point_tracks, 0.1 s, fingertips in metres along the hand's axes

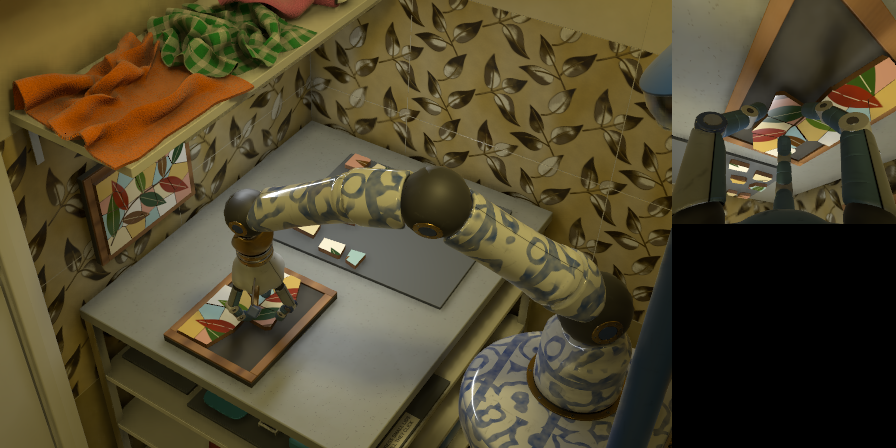R -124 143 1619, 4 64 77, -86 -37 35, 46, tips 0 -31 147, 27 16 146, -27 16 147. Base. Camera 1206, -1 -76 -65
0: (256.2, 263.7, 1.527)
1: (279.5, 313.3, 1.607)
2: (247.7, 298.0, 1.631)
3 thumb: (0.000, -0.031, 0.147)
4 index: (0.027, 0.016, 0.146)
5 middle: (-0.027, 0.016, 0.147)
base: (0.000, 0.000, 0.000)

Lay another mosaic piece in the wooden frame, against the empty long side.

0: (261.5, 252.2, 1.533)
1: (284.7, 301.7, 1.613)
2: (252.0, 289.3, 1.634)
3 thumb: (0.000, -0.030, 0.147)
4 index: (0.026, 0.016, 0.146)
5 middle: (-0.027, 0.015, 0.147)
